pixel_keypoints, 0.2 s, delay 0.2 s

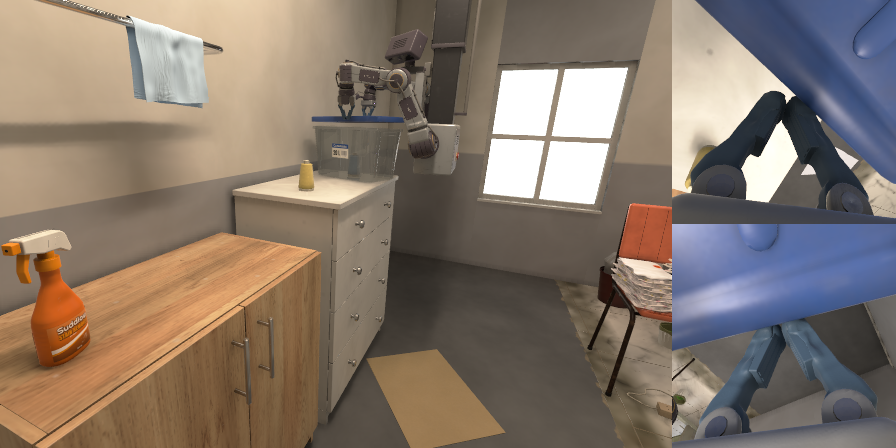R 162 -560 1828, -13 97 19, -75 -22 63, 0. L 47 -474 1521, 2 85 52, 98 9 -18, 0. Base. Camera 1204, 3 -96 -28

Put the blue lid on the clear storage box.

R532312500531348501528348501 L508307508511349509506349509 B500500500
